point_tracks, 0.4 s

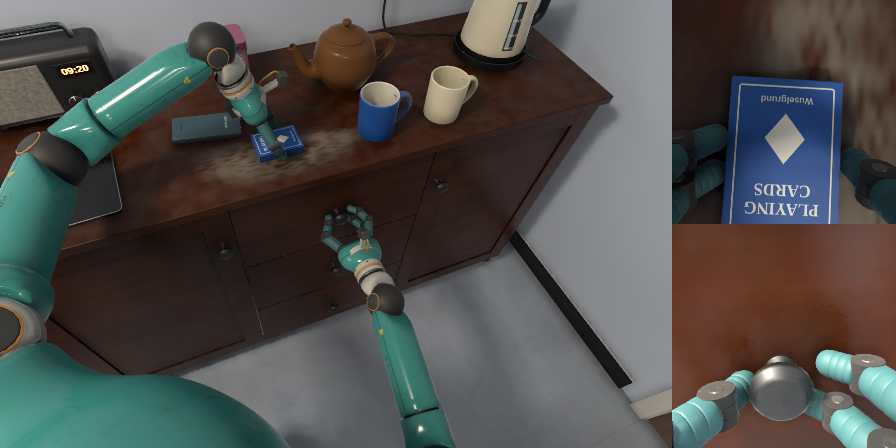R 10 -15 961, -36 -70 61, 93 -28 24, 27, tips 0 -24 146, 12 27 146, -12 12 147. L -123 -170 859, 29 44 85, 37 76 -53, 66, tips 0 41 146, 12 -41 147, -12 -42 146. Camera 862, 4 -57 -82
0: (360.7, 256.5, 0.887)
1: (329.6, 219.3, 0.955)
2: (348.9, 213.7, 0.966)
3: (0.000, -0.024, 0.146)
4: (0.012, 0.027, 0.146)
5: (-0.012, 0.012, 0.147)
10: (245.9, 97.4, 0.757)
11: (280.5, 153.1, 0.836)
12: (267.9, 125.0, 0.881)
13: (0.000, 0.041, 0.146)
14: (0.012, -0.041, 0.147)
15: (-0.012, -0.042, 0.146)

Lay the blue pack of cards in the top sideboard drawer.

0: (361.0, 257.4, 0.886)
1: (335.2, 218.6, 0.957)
2: (343.5, 216.1, 0.962)
3: (0.000, 0.004, 0.133)
4: (0.012, 0.005, 0.139)
5: (-0.012, -0.008, 0.136)
10: (246.4, 97.9, 0.758)
11: (279.4, 150.1, 0.842)
12: (269.8, 128.9, 0.877)
13: (0.000, 0.011, 0.138)
14: (0.012, -0.017, 0.142)
15: (-0.012, -0.018, 0.142)
